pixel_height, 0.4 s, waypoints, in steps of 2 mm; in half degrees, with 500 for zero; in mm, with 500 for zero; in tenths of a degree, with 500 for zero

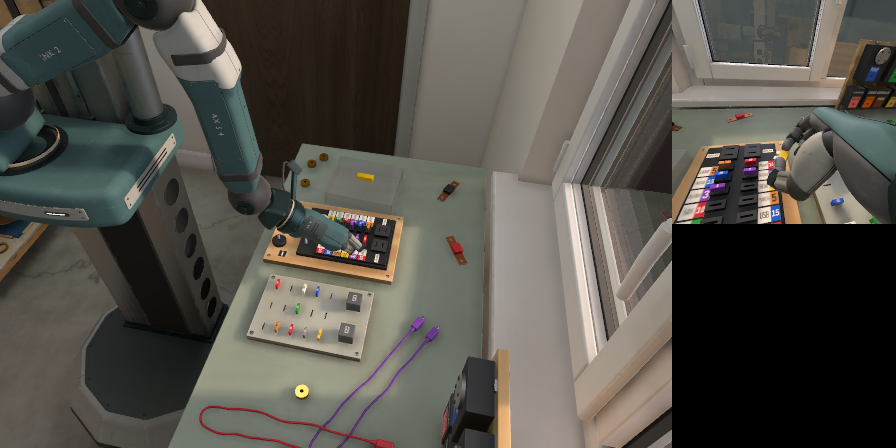R 21 746 647, 41 81 43, 75 -3 -66, 6, tips 18 31 107, 18 60 108, 7 44 67. Base. Camera 1533, 0 73 68, 100 1 0

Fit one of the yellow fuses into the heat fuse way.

R344242395478480517497t499502498i500496498m500500500 B500500500
